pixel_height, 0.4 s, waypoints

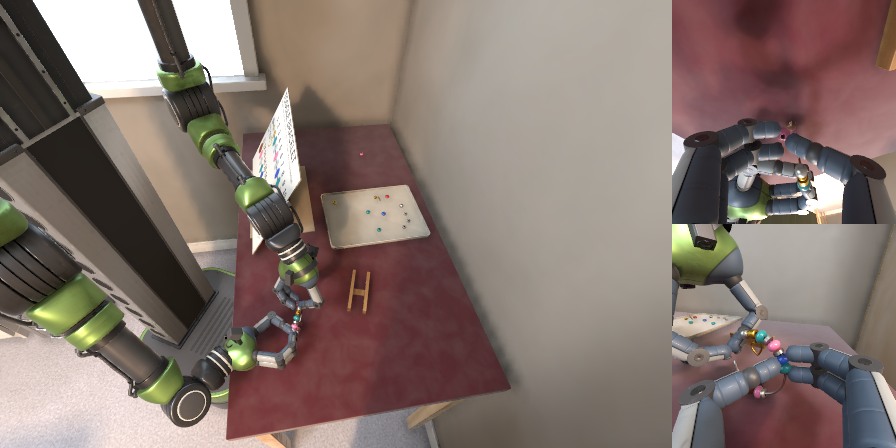R -71 674 249, 96 -1 28, 28 -16 -95, 5, tips 0 -12 129, 12 10 130, -12 10 130. L -72 684 316, -6 95 -30, 88 -9 -46, 2, tips 0 10 129, 12 -12 131, -12 -7 130. Base. Camera 732, 2 77 64, 100 -2 0

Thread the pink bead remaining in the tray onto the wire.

R295332058500500500495t500504498i500495496m500496498 L301306047500500504498t500498499i500506496m500499500 B500500500
